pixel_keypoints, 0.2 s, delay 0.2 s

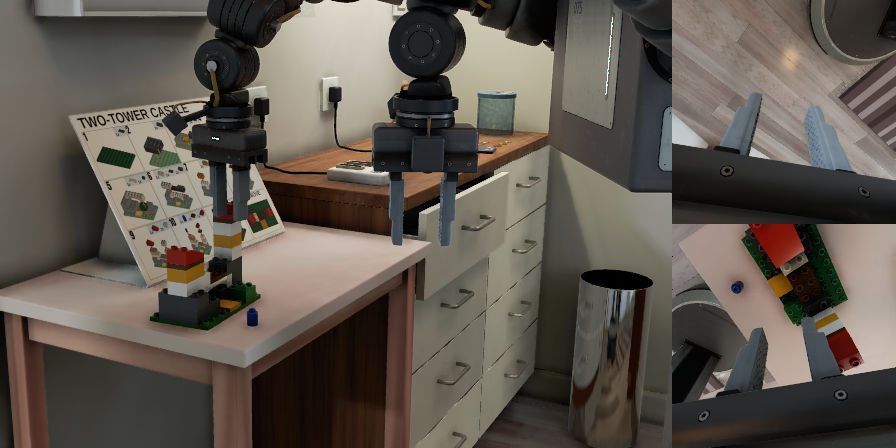R -153 -21 1294, -1 97 24, -75 -17 64, 33. L 94 11 993, -1 97 24, 100 1 2, 41. Base. Camera 441, 1 -97 -24

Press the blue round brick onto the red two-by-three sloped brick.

R410448473418580469406566477 L586352501 B500500500
